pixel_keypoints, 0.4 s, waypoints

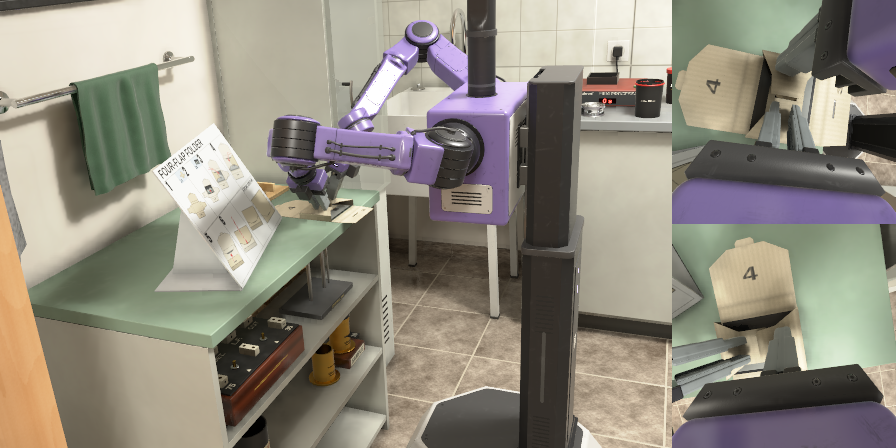R -13 -82 1890, -30 81 51, 46 -35 82, 0. L -39 -54 1833, 31 55 78, 90 10 -43, 15. Base. Camera 626, -8 -93 -35

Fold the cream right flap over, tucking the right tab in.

R508399500493457500496454500 L468427500 B500500500
